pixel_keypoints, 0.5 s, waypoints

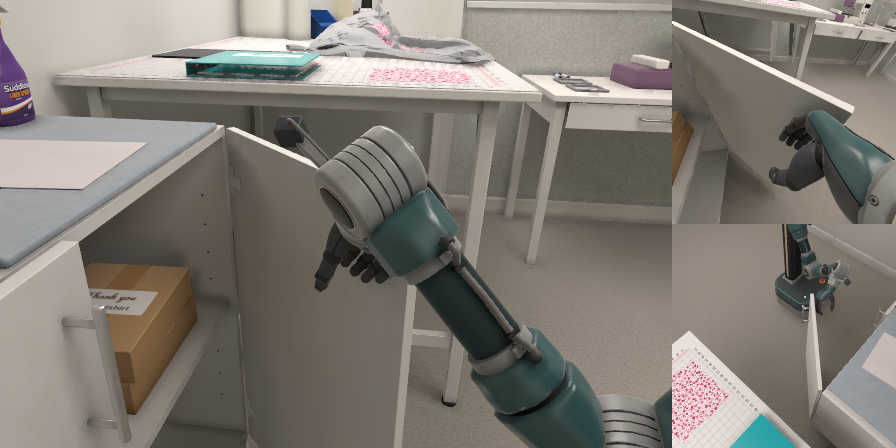R 2 57 611, -39 69 61, 59 -32 74, 44, tips 15 17 125, 21 76 125, 4 76 126, -12 76 122, -27 79 110. Camera 1079, 2 -91 -41

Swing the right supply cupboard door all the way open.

R622433627559540614581514612t500500500i500500500m500501500r500500500l500500500
